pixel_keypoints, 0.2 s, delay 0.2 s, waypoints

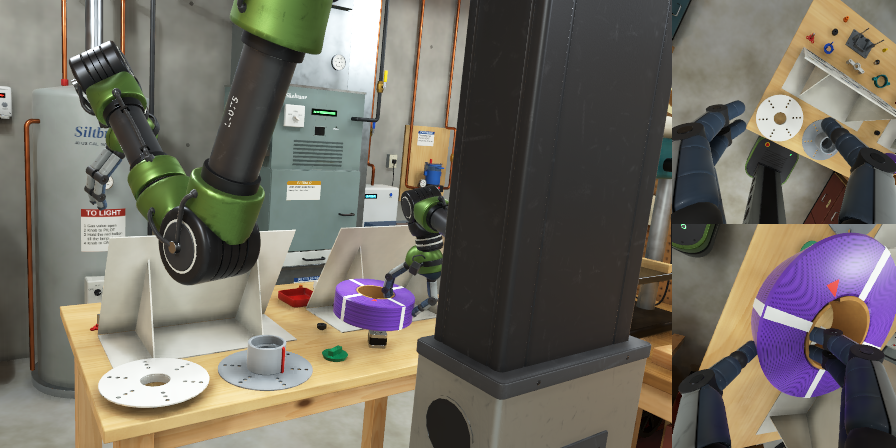R 152 180 1280, -42 84 34, -82 -52 25, 50, tips 0 -36 144, 12 31 147, -12 31 147. L -381 -54 999, -29 86 41, 57 -19 80, 84, tips 0 51 146, 12 -50 147, -12 -50 147. Base. Camera 1379, 7 -98 -17

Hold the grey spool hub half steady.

R552541493538618485516603464t500526493i500477492m500478493 L298362500314448502261461498t500501500i500500500m500500500 B500500500
